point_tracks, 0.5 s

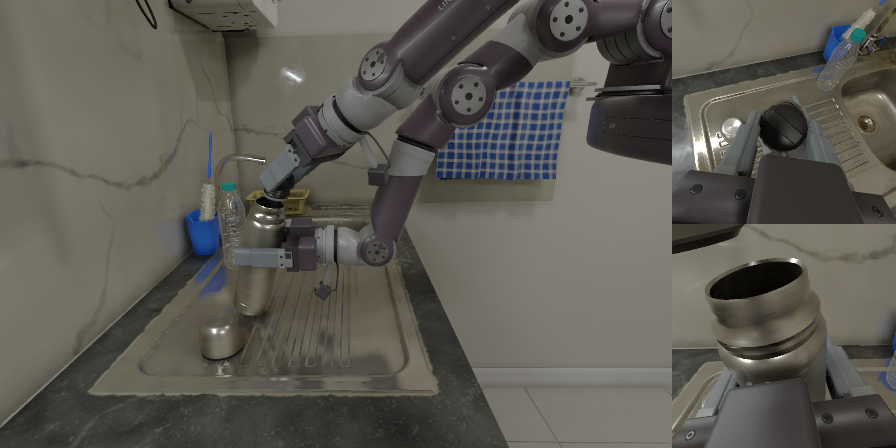R -154 37 649, -100 0 1, 1 -44 90, 70. L -84 -72 576, -67 47 57, 50 -27 82, 48. Camera 364, -3 -95 -30
0: (315.2, 244.4, 0.648)
1: (240.4, 257.7, 0.609)
2: (252.1, 232.3, 0.690)
10: (332.9, 128.5, 0.508)
11: (294.1, 172.8, 0.604)
12: (266.7, 180.2, 0.548)

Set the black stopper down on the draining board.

0: (300.4, 232.5, 0.659)
1: (229.2, 254.0, 0.629)
2: (240.3, 236.4, 0.704)
10: (336.0, 179.9, 0.484)
11: (302.0, 234.1, 0.569)
12: (280.4, 246.8, 0.519)
